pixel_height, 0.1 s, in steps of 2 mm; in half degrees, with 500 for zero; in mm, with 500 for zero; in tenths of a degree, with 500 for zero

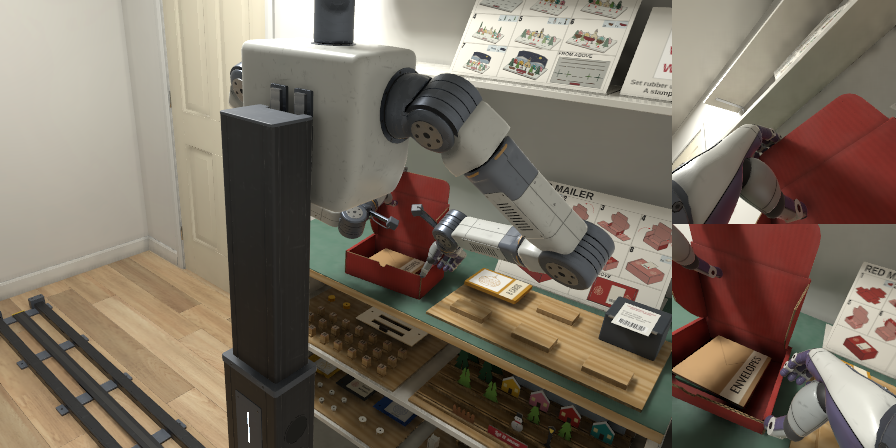R 275 646 1226, -30 92 24, 59 -2 80, 60, tips 16 9 124, 21 84 125, 4 85 125, -13 86 122, -27 84 111. L 196 488 1420, 53 30 79, -17 95 -25, 84, tips 15 2 124, 22 -98 125, 4 -96 125, -13 -97 122, -27 -94 107. Base. Camera 1590, 1 40 92, 100 -4 0

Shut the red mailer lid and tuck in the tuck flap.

R429270467498500500504t499498500i499502500m500500500r500500500l500502499 L397189545514500490499t500500500i499503500m500500500r499501500l500500500 B500500500
